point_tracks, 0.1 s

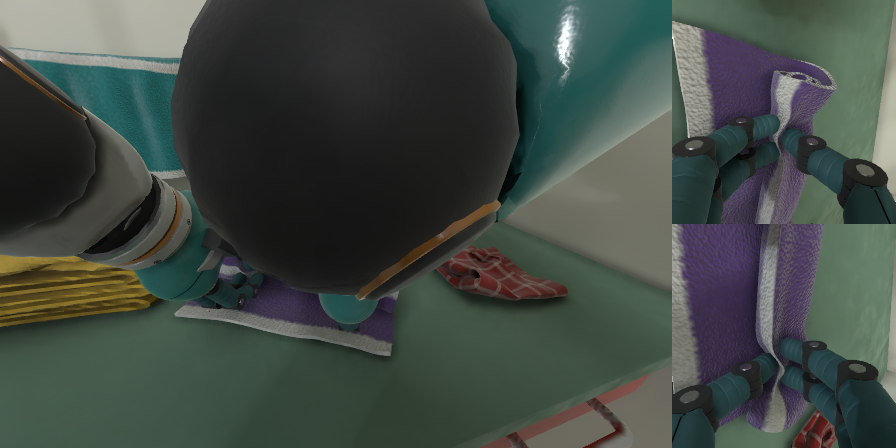R 19 68 276, 7 37 93, 7 -93 37, 0, tips 0 -13 145, 12 4 148, -12 4 147. L -113 58 294, 9 38 92, 8 -92 37, 0, tips 0 7 146, 12 -11 146, -12 -10 146. Base. Head 0 24. Camera 1072, 0 -91 -41
0: (348.9, 255.0, 0.165)
1: (350.3, 287.5, 0.273)
2: (351.1, 270.6, 0.280)
3: (0.000, -0.013, 0.145)
4: (0.012, 0.004, 0.148)
5: (-0.012, 0.004, 0.147)
10: (180.6, 239.3, 0.184)
11: (249.0, 260.5, 0.298)
12: (245.5, 276.3, 0.290)
13: (0.000, 0.007, 0.146)
14: (0.012, -0.011, 0.146)
15: (-0.012, -0.010, 0.146)
base: (0.000, 0.000, 0.000)
head: (-0.001, 0.418)

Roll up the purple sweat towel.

0: (349.1, 265.1, 0.161)
1: (350.6, 294.3, 0.268)
2: (351.3, 277.0, 0.276)
3: (0.000, -0.003, 0.141)
4: (0.012, -0.007, 0.142)
5: (-0.012, -0.004, 0.143)
10: (176.2, 248.0, 0.180)
11: (247.1, 266.2, 0.294)
12: (243.5, 282.0, 0.287)
13: (0.000, -0.006, 0.140)
14: (0.012, -0.003, 0.143)
15: (-0.012, -0.001, 0.143)
